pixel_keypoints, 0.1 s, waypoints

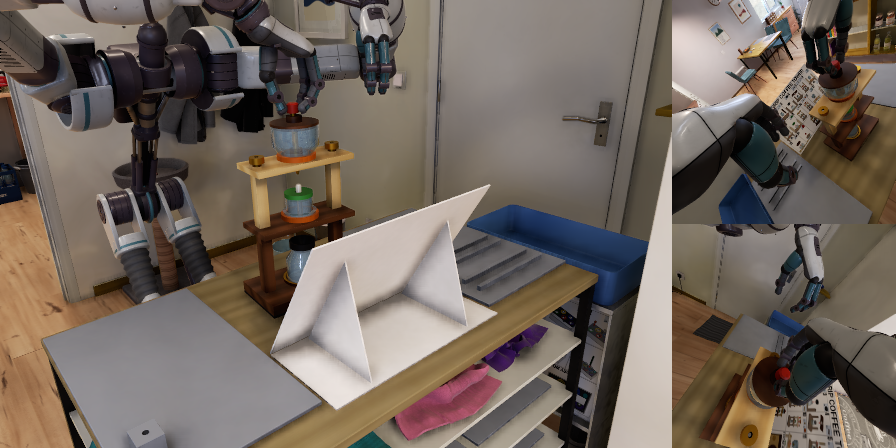R -86 -235 1045, 5 92 38, 86 -23 46, 19, tips 22 37 152, 32 79 153, 6 74 154. L 83 -317 1204, 4 92 38, -17 -37 91, 59, tips 21 -18 153, 34 -98 154, 9 -98 154. Base. Camera 588, -3 -93 -38

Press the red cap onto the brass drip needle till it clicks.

R443198479436301477461295484t500493501i498509501m500512501 L535204501532286503540292498t500500500i500500500m500500500 B500500500
